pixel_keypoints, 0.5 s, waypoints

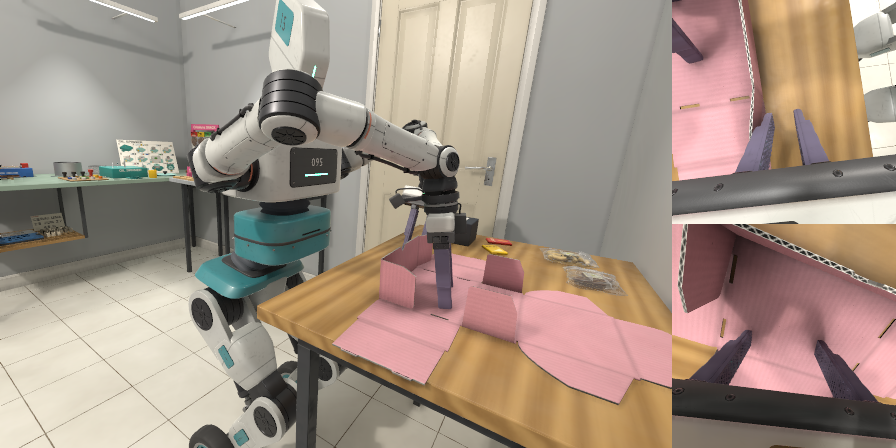R 225 137 642, 12 98 17, 36 -20 91, 94. L 207 69 849, -28 96 -3, -82 -22 52, 30. Base. Camera 1090, 5 -97 -24

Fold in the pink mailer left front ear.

R605521503606624506608589505 L588478442556537462598555418 B500500500
